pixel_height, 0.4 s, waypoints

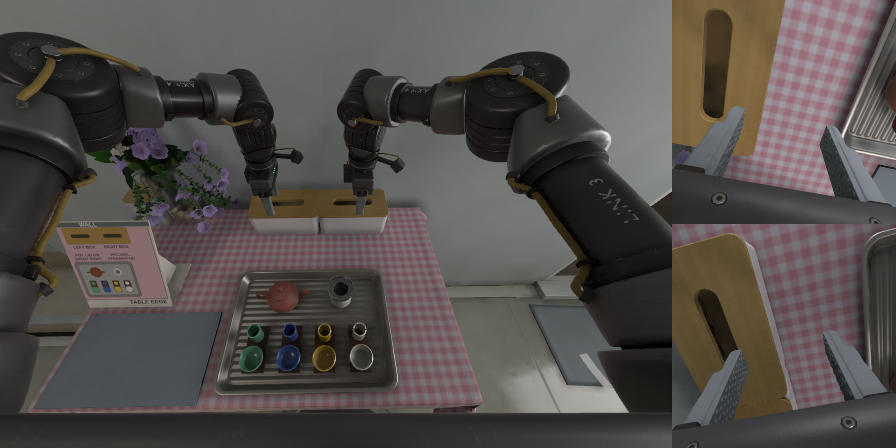R 64 483 491, 0 100 1, 2 1 -100, 66. L -177 483 487, 0 100 0, 2 0 -100, 66. Base. Head 0 50. Camera 671, 0 77 64, 100 0 0

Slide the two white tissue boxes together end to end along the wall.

R368210222499500500500 L257212222499500500500 B500500500 E500500
